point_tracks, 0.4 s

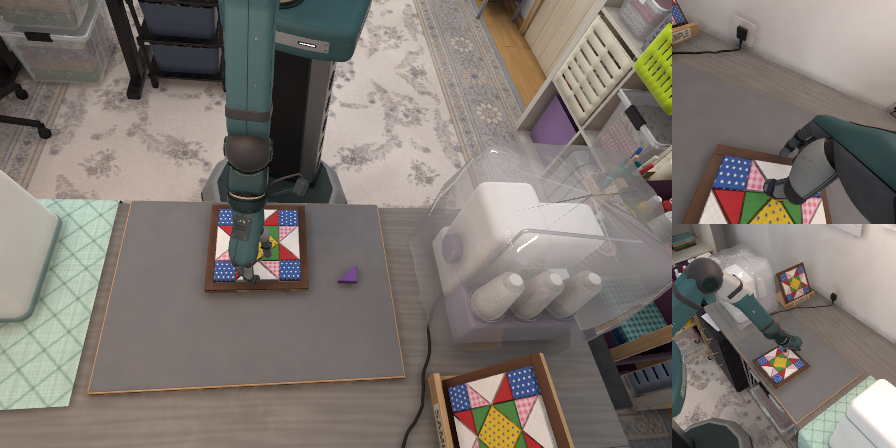R -144 78 785, 10 49 87, -34 84 -43, 23, tips 15 21 124, 16 73 125, 7 44 74. Base. Camera 782, 14 -54 -83
0: (241.2, 234.9, 0.681)
1: (264.6, 254.2, 0.794)
2: (255.2, 273.8, 0.776)
3: (0.015, 0.021, 0.124)
4: (0.016, 0.073, 0.125)
5: (0.007, 0.044, 0.074)
base: (0.000, 0.000, 0.000)

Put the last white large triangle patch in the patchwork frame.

0: (226.3, 195.3, 0.658)
1: (246.4, 221.3, 0.773)
2: (237.3, 241.5, 0.751)
3: (0.015, 0.020, 0.124)
4: (0.016, 0.074, 0.125)
5: (0.007, 0.044, 0.075)
